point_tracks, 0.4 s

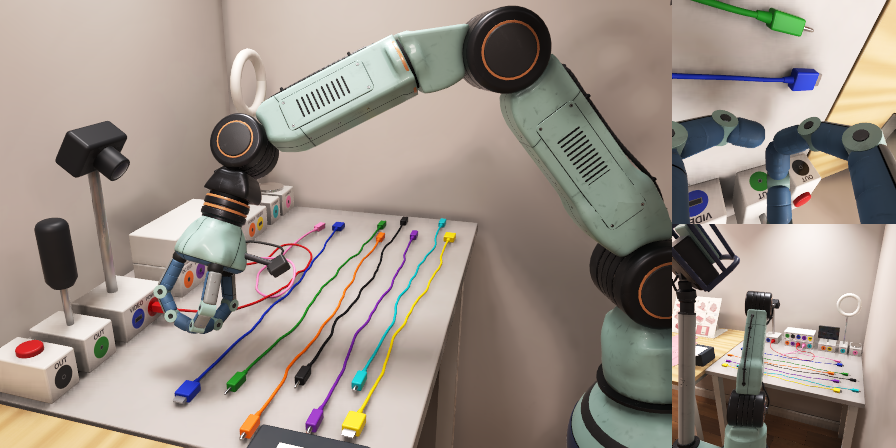R -191 138 752, -29 95 -9, -52 -24 -82, 8, tips 0 -24 131, 5 -2 131, -5 -2 131. Base. Camera 446, -2 -94 -35
0: (214.1, 241.4, 0.763)
1: (193.0, 332.0, 0.763)
2: (177.3, 330.2, 0.741)
3: (0.000, -0.024, 0.131)
4: (0.005, -0.002, 0.131)
5: (-0.005, -0.002, 0.131)
base: (0.000, 0.000, 0.000)

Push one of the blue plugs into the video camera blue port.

0: (208.3, 252.1, 0.753)
1: (193.0, 346.8, 0.741)
2: (183.2, 346.2, 0.721)
3: (0.000, -0.015, 0.132)
4: (0.005, 0.002, 0.133)
5: (-0.006, 0.002, 0.133)
